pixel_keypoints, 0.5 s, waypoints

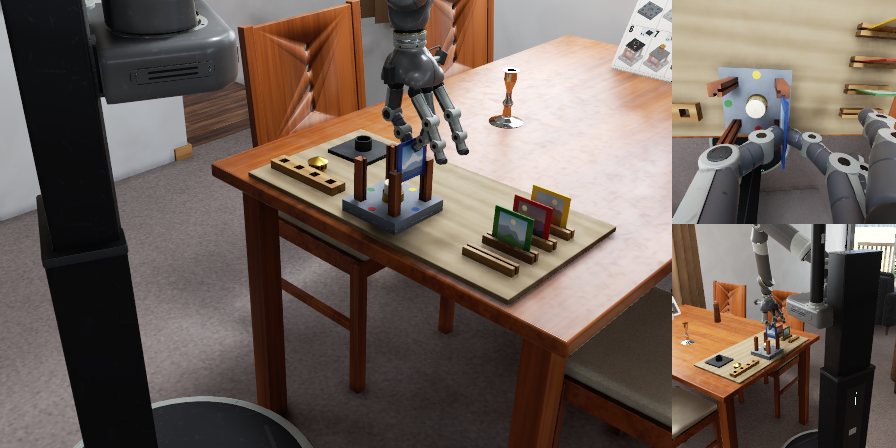R 144 -160 1479, 7 91 42, 68 26 -68, 0, tips 0 -11 175, 30 95 177, 0 9 178, -30 95 177. Base. Camera 765, -1 -87 -49

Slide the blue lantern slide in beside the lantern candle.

R571324519570413519578416519t500506498i500500500m500492496r500500500 B500500500
